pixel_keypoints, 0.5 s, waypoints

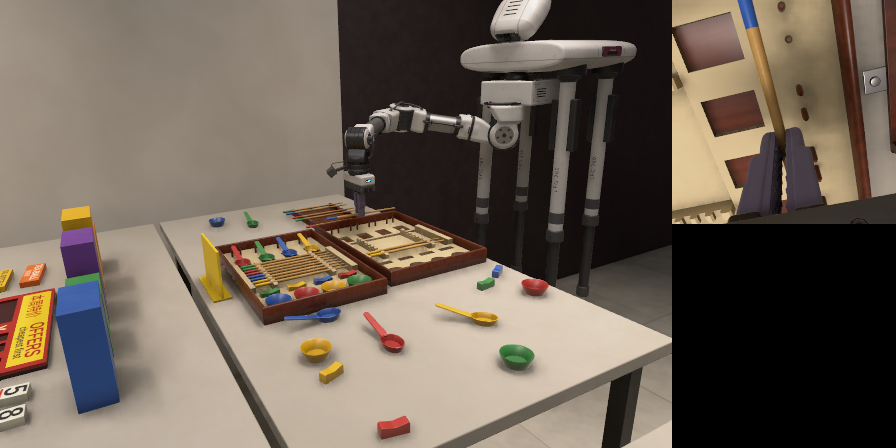R 74 -37 1506, 4 95 30, -44 -25 86, 6. Base. Camera 492, -4 -95 -30

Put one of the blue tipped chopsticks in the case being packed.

R554438409556502413553500409
